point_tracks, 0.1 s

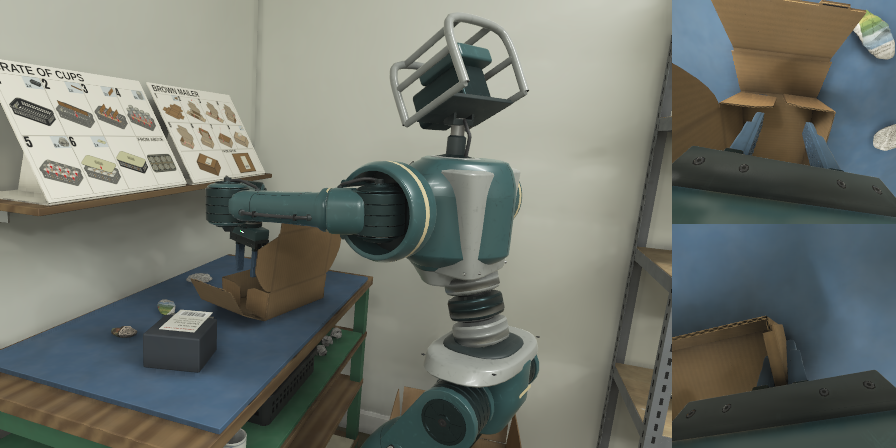R -144 181 1538, -31 88 36, 59 -12 80, 9. L -240 121 1309, -11 97 21, -72 -22 66, 55. Base. Camera 518, 6 -98 -19
0: (300.3, 247.6, 1.495)
1: (286.5, 281.1, 1.527)
2: (292.6, 279.1, 1.550)
10: (249.0, 224.8, 1.283)
11: (237.7, 264.2, 1.333)
12: (254.3, 272.0, 1.284)
base: (0.000, 0.000, 0.000)

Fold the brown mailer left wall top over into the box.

0: (300.5, 249.1, 1.494)
1: (286.1, 282.0, 1.528)
2: (291.9, 280.1, 1.550)
10: (245.3, 223.2, 1.273)
11: (236.2, 260.6, 1.333)
12: (242.9, 270.5, 1.276)
